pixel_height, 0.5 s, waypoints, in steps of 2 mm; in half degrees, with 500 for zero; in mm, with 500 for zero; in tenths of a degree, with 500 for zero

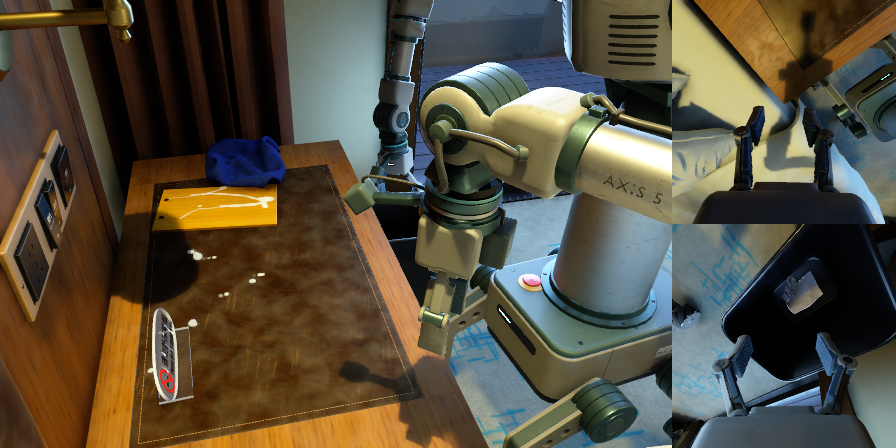R 153 757 1175, 13 99 -8, -86 16 48, 81. L 104 399 400, -1 100 0, 46 0 89, 50. Base. Camera 1090, 0 58 82, 100 1 0

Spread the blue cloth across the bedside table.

R389141250485462488500 L442318346500500500500 B500500500
